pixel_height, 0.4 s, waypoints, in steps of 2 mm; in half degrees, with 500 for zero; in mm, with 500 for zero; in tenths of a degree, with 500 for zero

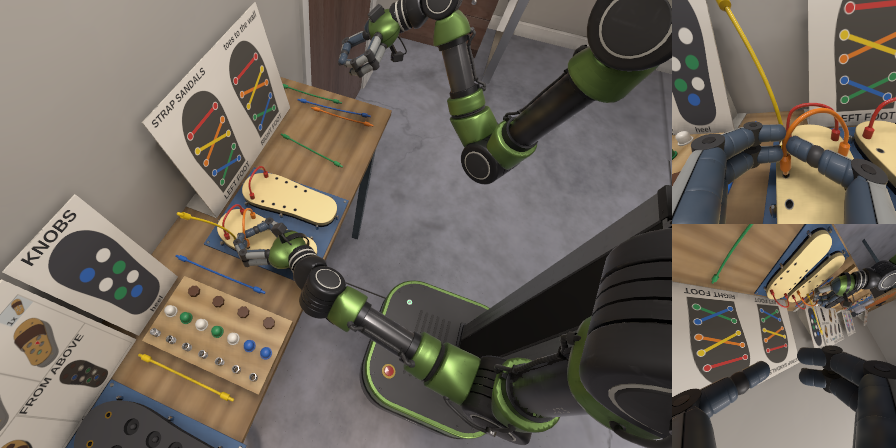R 32 507 683, -73 46 -51, 41 -30 -86, 26, tips 0 -22 129, 12 21 131, -12 21 131. L -187 692 354, -92 17 34, 37 17 91, 1, tips 0 11 130, 12 -7 131, -12 -7 131. Base. Camera 1586, 3 87 49, 100 -3 0

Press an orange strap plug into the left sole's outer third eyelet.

R342066539500500501501t500500500i500500500m500500500 L240237443500500500499t500496498i500504498m500502499 B500500500
